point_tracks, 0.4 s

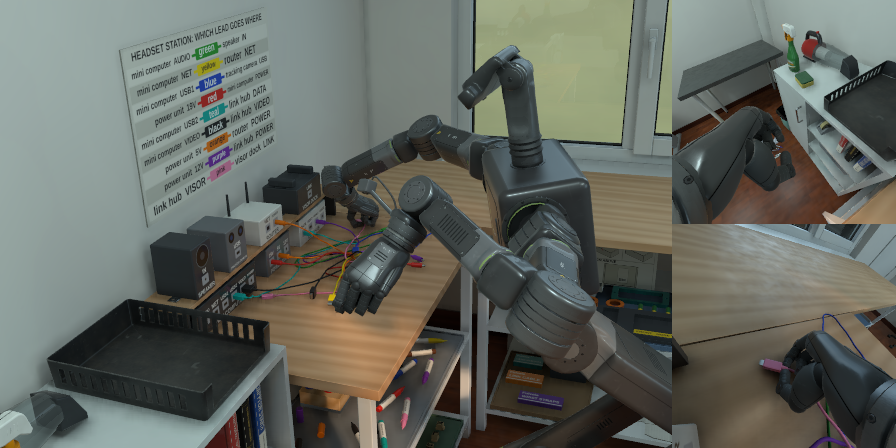R 80 12 2361, -3 81 59, 94 -18 29, 0, tips 17 41 104, 19 55 107, 6 44 64, -9 41 57, -22 41 52. L 22 142 1334, -29 77 57, 56 -34 75, 7, tips 17 -31 107, 18 -62 108, 6 -43 74, -10 -40 66, -22 -39 60. Base. Camera 907, -6 -92 -38
0: (363.8, 193.9, 2.290)
1: (358.5, 227.6, 2.358)
2: (364.7, 226.4, 2.364)
3: (0.017, 0.041, 0.104)
4: (0.019, 0.055, 0.107)
5: (0.006, 0.044, 0.064)
6: (-0.009, 0.041, 0.057)
7: (-0.022, 0.041, 0.052)
10: (369.9, 253.5, 1.266)
11: (352.1, 303.1, 1.344)
12: (343.4, 309.8, 1.324)
13: (0.017, -0.031, 0.107)
14: (0.018, -0.062, 0.108)
15: (0.006, -0.043, 0.074)
16: (-0.010, -0.040, 0.066)
17: (-0.022, -0.039, 0.060)
base: (0.000, 0.000, 0.000)

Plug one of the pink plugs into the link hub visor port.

0: (363.5, 189.7, 2.286)
1: (358.2, 223.6, 2.353)
2: (364.4, 222.5, 2.359)
3: (0.019, 0.052, 0.098)
4: (0.021, 0.044, 0.100)
5: (0.006, 0.045, 0.062)
6: (-0.010, 0.043, 0.056)
7: (-0.021, 0.042, 0.051)
10: (369.8, 253.5, 1.266)
11: (352.0, 303.1, 1.344)
12: (343.4, 309.7, 1.325)
14: (0.017, -0.063, 0.107)
15: (0.006, -0.044, 0.074)
16: (-0.010, -0.040, 0.067)
